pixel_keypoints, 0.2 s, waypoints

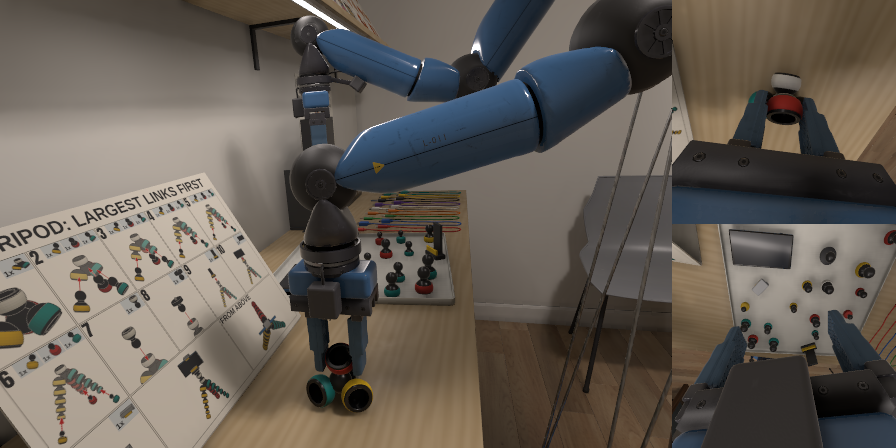R -32 -141 843, 8 96 26, -5 -26 96, 94. L 6 166 505, 8 96 26, 96 0 -29, 37. Base. Camera 1167, -8 -96 -26

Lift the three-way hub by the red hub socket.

R478305500 L495564500512700511496699489 B500500500
